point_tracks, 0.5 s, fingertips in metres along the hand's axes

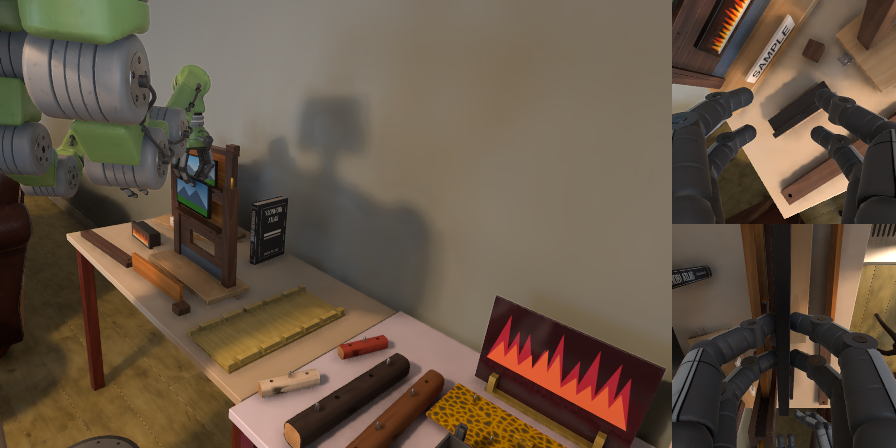R -391 -120 1183, -10 93 35, -67 20 -71, 5, tips 18 -11 146, 18 10 146, -18 10 146, -18 -12 146. L -618 -121 1374, 27 69 67, 12 66 -74, 51, tips 19 34 147, 18 -34 147, -18 -33 146, -18 34 147. Base. Camera 627, 11 -93 -35
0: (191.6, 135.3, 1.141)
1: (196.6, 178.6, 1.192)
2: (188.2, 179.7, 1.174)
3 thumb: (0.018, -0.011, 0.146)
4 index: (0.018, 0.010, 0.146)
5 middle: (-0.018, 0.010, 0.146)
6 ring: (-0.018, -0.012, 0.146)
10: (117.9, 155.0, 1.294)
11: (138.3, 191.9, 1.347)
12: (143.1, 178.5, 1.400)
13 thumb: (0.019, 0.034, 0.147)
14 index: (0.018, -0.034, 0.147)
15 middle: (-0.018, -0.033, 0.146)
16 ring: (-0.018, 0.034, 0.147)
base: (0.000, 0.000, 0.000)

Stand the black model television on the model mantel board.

0: (195.3, 139.6, 1.153)
1: (199.1, 182.4, 1.202)
2: (192.6, 183.3, 1.188)
3 thumb: (0.018, 0.006, 0.138)
4 index: (0.018, -0.014, 0.134)
5 middle: (-0.018, -0.013, 0.133)
6 ring: (-0.018, 0.011, 0.134)
10: (118.0, 155.1, 1.294)
11: (138.4, 192.0, 1.348)
12: (143.2, 178.5, 1.400)
15 middle: (-0.018, -0.034, 0.146)
